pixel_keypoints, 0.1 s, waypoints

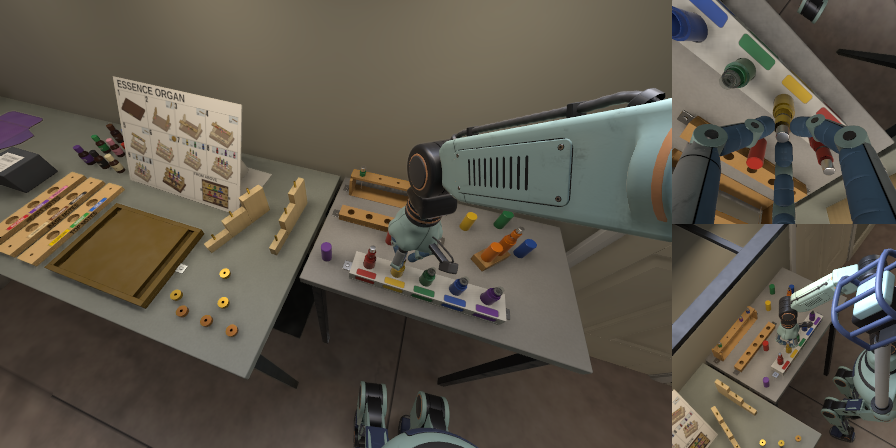R 145 70 547, 0 58 81, -99 -9 6, 18, tips 0 -19 146, 14 7 146, -14 8 146. Base. Camera 592, 0 -59 -81

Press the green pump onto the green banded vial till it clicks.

R580498501576548499555546500t500498501i504503500m496503500 B500500500
